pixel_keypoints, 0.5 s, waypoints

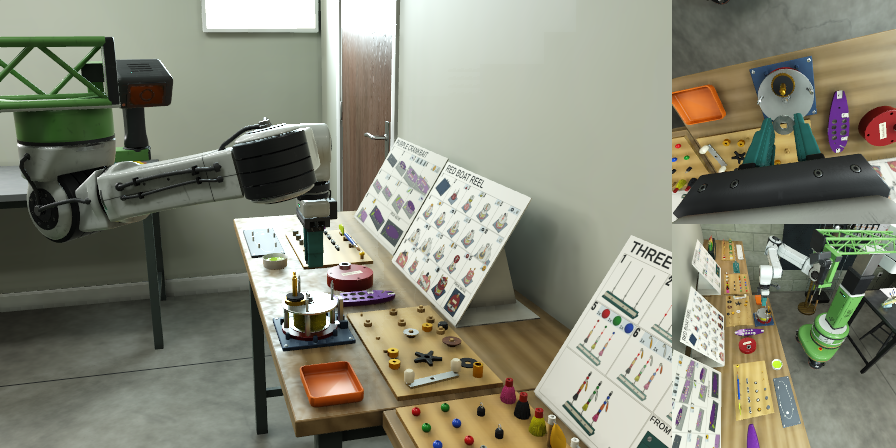R -43 66 1249, 2 96 27, -22 -26 94, 29. Base. Camera 564, -1 -96 -27

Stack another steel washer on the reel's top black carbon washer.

R456471500458562511457556489
